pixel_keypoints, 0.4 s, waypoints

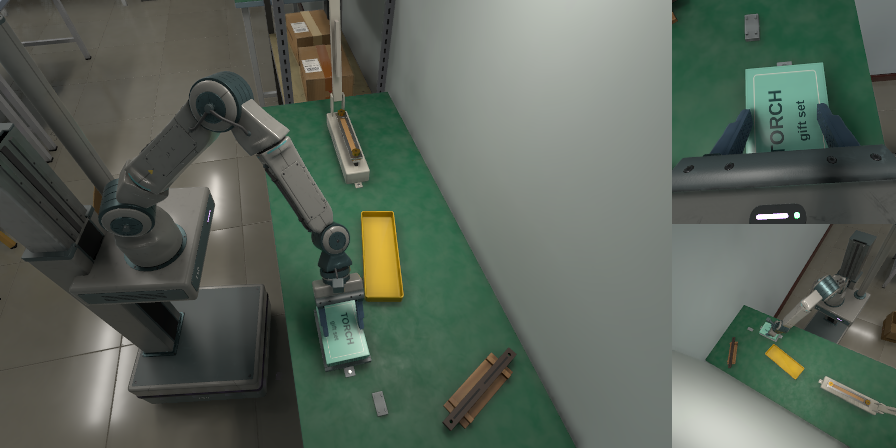R 17 244 860, 13 96 24, -98 17 -13, 74. Base. Camera 888, 0 -61 -79

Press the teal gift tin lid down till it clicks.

R497559476529622479477638475 B500500500
